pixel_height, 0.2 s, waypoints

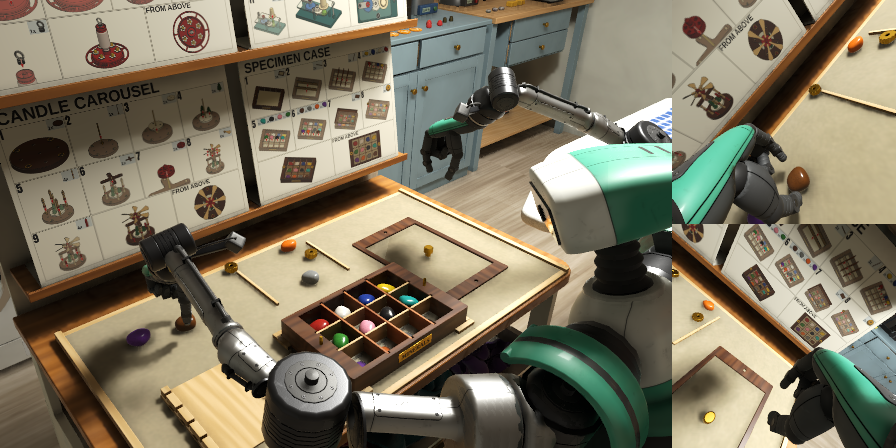R 220 525 1131, -2 100 0, -72 -2 69, 19, tips 15 23 124, 15 71 125, 6 43 74, -9 40 66, -21 39 59. L -262 655 834, 0 100 2, 36 2 -93, 27, tips 15 -18 124, 15 -76 126, 7 -43 74, -10 -41 66, -22 -39 60. Base. Camera 709, 0 50 87, 100 -1 0

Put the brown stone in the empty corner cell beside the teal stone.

R438169184500500500499t500500500i500500500m500500500r500500500l500500500 L185319026500500500501t500501500i500500500m500500500r500500500l500500500 B500500500
